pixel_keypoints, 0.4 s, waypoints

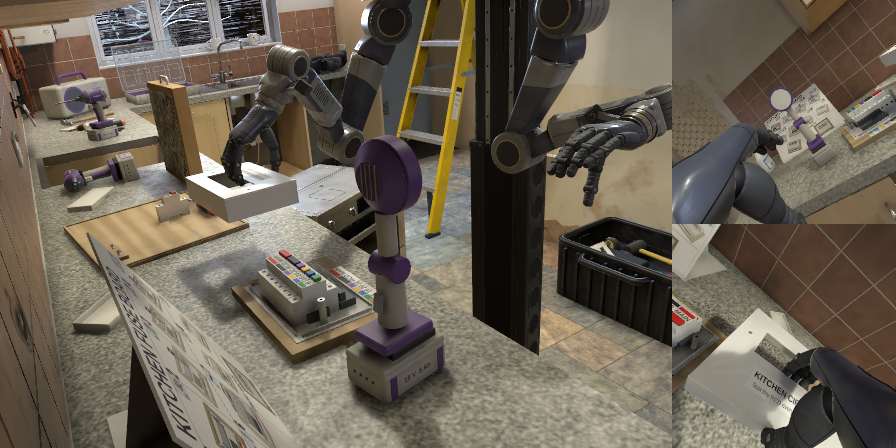R -163 -102 1143, 10 92 37, -83 28 -48, 63, tips 16 8 124, 21 86 125, 4 86 125, -12 88 122, -27 83 109. L 382 -63 890, -46 89 -3, 70 38 60, 96, tips 15 12 123, 21 -106 124, 4 -106 125, -13 -107 122, -28 -104 102. Base. Camera 1402, -10 -92 -37

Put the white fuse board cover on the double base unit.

R411339498435420495405431501t500514499i500492500m500495499r500498500l500501500 L767343498750464498717418498 B476528454
